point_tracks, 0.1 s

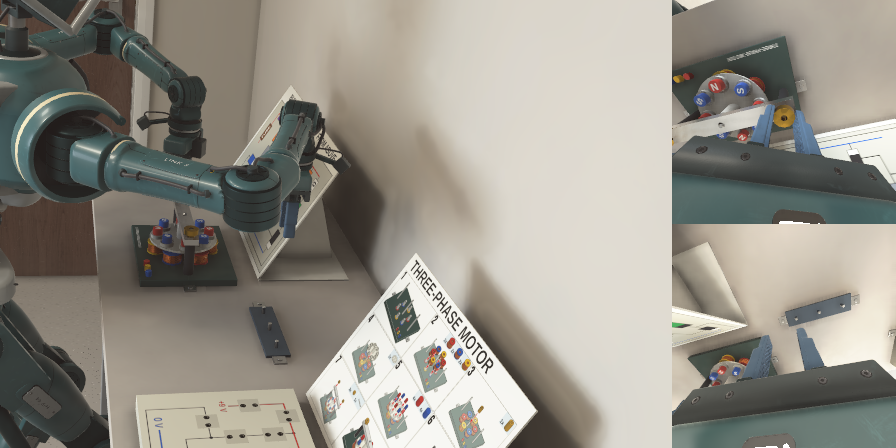R -90 4 1739, -13 91 40, 20 42 -88, 36. L -328 -78 1989, -13 90 41, 22 -38 90, 27. Base. Camera 896, 13 -90 -41
0: (293.8, 164.4, 1.691)
1: (284.0, 218.7, 1.764)
2: (288.7, 231.5, 1.714)
10: (183.2, 132.2, 1.940)
11: (183.5, 182.1, 2.010)
12: (175.4, 189.6, 1.968)
base: (0.000, 0.000, 0.000)

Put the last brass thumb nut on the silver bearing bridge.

0: (293.7, 164.3, 1.690)
1: (284.0, 218.6, 1.763)
2: (288.7, 231.4, 1.714)
10: (182.7, 131.7, 1.939)
11: (182.0, 184.0, 1.996)
12: (176.1, 186.7, 1.980)
